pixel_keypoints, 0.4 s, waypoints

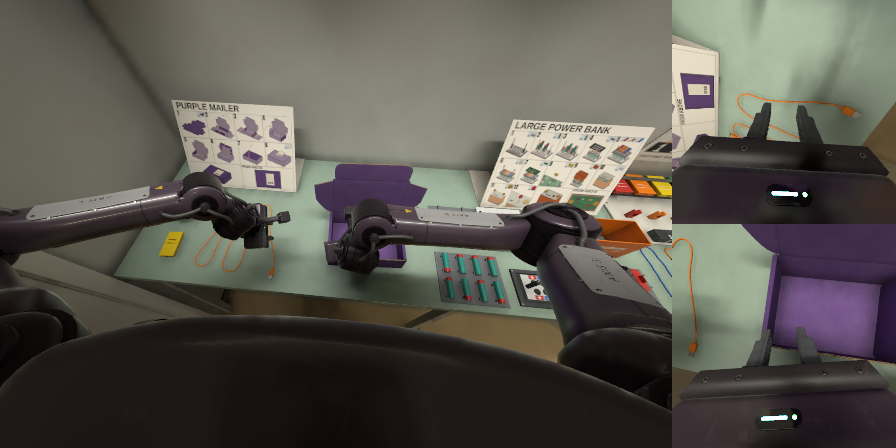R 18 61 640, -11 1 99, 99 -13 11, 34. L -200 20 666, 4 13 99, 9 99 -14, 34. Base. Head 6 58. Camera 696, 0 -52 -85

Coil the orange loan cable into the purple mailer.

R478541496465540492483533498 L394473584406497569416476569 B500500500 E500500
